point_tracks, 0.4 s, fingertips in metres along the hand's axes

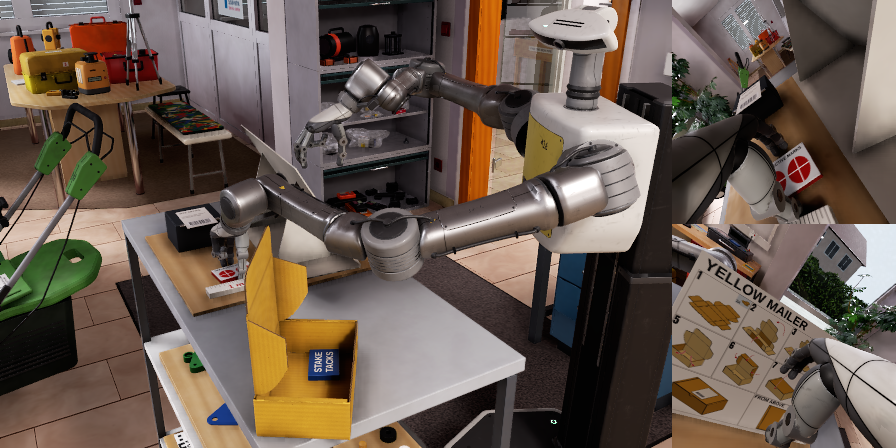R -34 -156 1605, -5 92 38, -98 2 -17, 74, tips 11 6 134, 26 97 136, 7 96 135, -11 43 71. L -232 101 1478, 1 91 41, 53 34 -78, 73, tips 11 -7 134, 25 -98 136, 7 -94 135, -10 -44 71. Base. Camera 692, -2 -92 -39
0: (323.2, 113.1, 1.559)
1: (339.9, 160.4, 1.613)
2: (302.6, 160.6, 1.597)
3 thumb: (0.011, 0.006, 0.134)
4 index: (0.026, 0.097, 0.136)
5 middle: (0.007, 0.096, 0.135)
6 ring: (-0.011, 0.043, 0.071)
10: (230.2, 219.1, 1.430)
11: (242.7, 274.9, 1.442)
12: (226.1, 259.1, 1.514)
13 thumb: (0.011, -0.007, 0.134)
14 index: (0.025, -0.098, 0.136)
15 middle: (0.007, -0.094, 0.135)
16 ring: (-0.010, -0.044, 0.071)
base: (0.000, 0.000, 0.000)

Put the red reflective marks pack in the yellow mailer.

0: (323.1, 113.2, 1.560)
1: (339.8, 160.5, 1.614)
2: (302.4, 160.7, 1.597)
3 thumb: (0.012, 0.006, 0.134)
6 ring: (-0.011, 0.044, 0.071)
10: (230.4, 219.5, 1.431)
11: (242.0, 274.6, 1.447)
12: (227.0, 260.1, 1.512)
13 thumb: (0.012, -0.012, 0.134)
14 index: (0.025, -0.093, 0.136)
15 middle: (0.007, -0.090, 0.135)
16 ring: (-0.010, -0.044, 0.072)
